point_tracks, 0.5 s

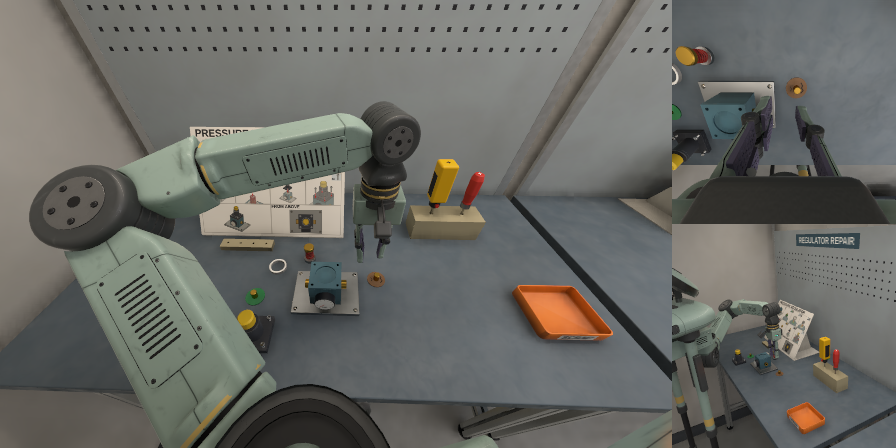R 73 54 486, 0 74 67, 100 2 -2, 30. Base. Camera 484, 0 -74 -67
0: (376.1, 203.6, 0.405)
1: (357.6, 248.4, 0.486)
2: (381.2, 248.9, 0.485)
base: (0.000, 0.000, 0.000)

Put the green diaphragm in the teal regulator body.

0: (307.9, 207.6, 0.387)
1: (300.4, 253.6, 0.468)
2: (324.8, 254.2, 0.467)
